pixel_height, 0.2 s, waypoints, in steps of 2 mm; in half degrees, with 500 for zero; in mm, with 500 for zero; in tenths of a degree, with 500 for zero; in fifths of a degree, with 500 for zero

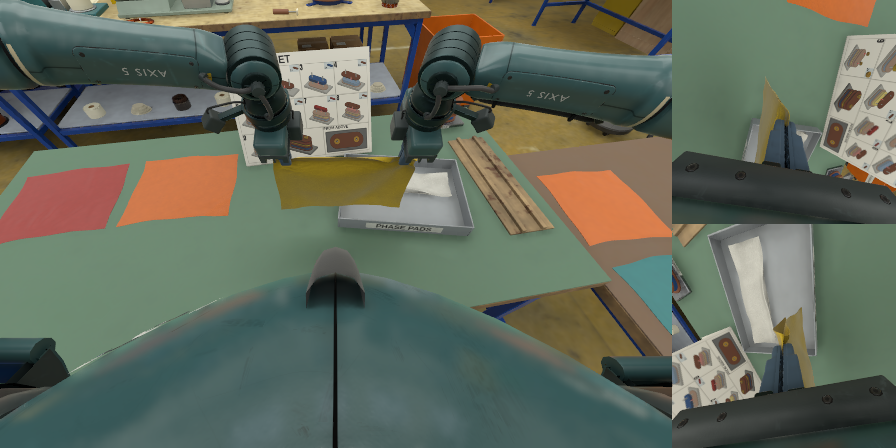R 137 341 401, 0 95 31, 1 31 -95, 2. L -101 342 400, 0 95 31, 0 -31 95, 2. Base. Head 0 55. Camera 1419, 0 82 57, 100 0 0

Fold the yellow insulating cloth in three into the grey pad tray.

R404156539500500500501 L285157538500500500501 B511468489 E501500
